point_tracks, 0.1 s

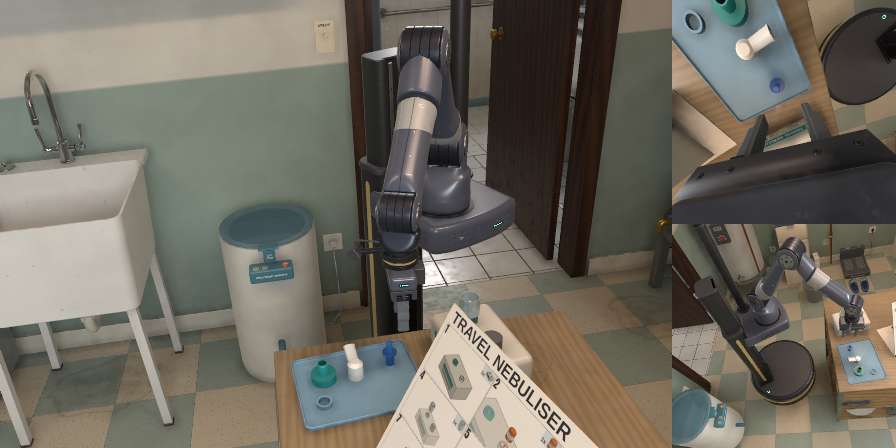R 126 177 1189, 7 88 47, -4 -47 88, 51. Base. Camera 834, -7 -88 -47
0: (398.8, 261.5, 1.133)
1: (402.7, 325.5, 1.158)
2: (397.9, 303.7, 1.221)
base: (0.000, 0.000, 0.000)

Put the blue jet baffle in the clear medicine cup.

0: (385.8, 272.2, 1.139)
1: (389.6, 335.9, 1.163)
2: (386.1, 313.7, 1.226)
